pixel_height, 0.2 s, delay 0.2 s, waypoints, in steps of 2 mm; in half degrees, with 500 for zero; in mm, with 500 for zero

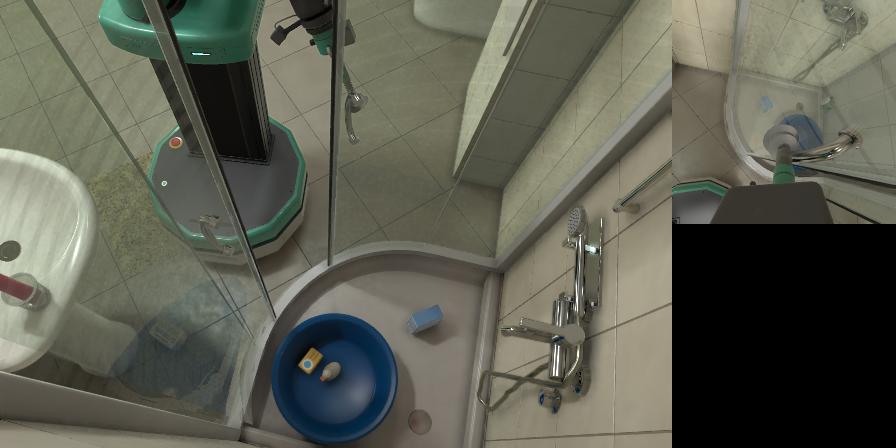R 62 857 636, 40 82 -40, -10 -40 -91, 40. Camera 1834, 2 92 40, 100 -2 0

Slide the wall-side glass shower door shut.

R356094489499501500500
